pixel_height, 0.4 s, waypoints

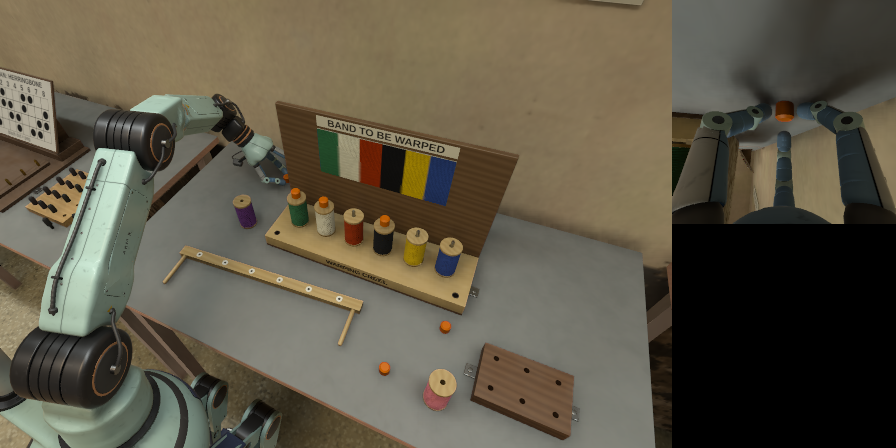R -177 729 847, 61 78 -9, 51 -31 80, 34, tips 0 -24 146, 22 13 147, -22 13 147. Base. Camera 753, -3 75 66, 100 4 0

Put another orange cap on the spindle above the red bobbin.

R286175021507500552501t500500500i500500500m500500500
